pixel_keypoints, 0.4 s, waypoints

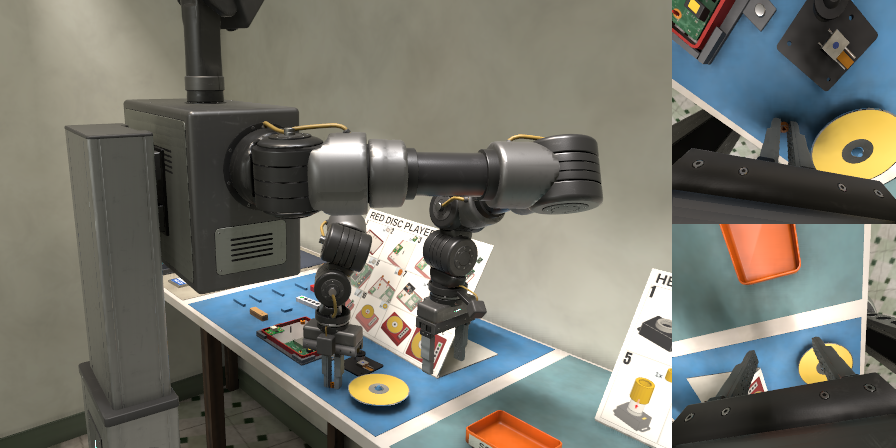R 201 252 1109, -1 97 25, -78 15 -60, 76. L -6 317 1206, 0 97 25, 93 9 -36, 11. Base. Camera 622, 1 -97 -25

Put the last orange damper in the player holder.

L496642498501726499492724496 B500500500
